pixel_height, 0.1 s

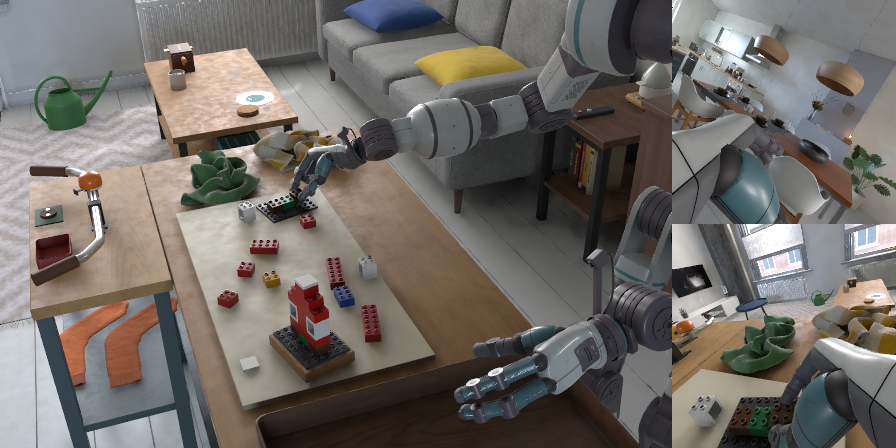R -133 981 1789, -62 71 -34, -46 3 89, 14, tips 21 34 153, 23 81 154, 9 56 78. L 161 743 824, -90 39 19, 29 22 93, 119, tips 21 14 152, 30 -130 154, 6 -130 154. Base. Camera 1030, -2 52 86, 100 4 0

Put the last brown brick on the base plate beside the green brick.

R298191047499499499486t502512498i501490497m500499501 Lt500500500
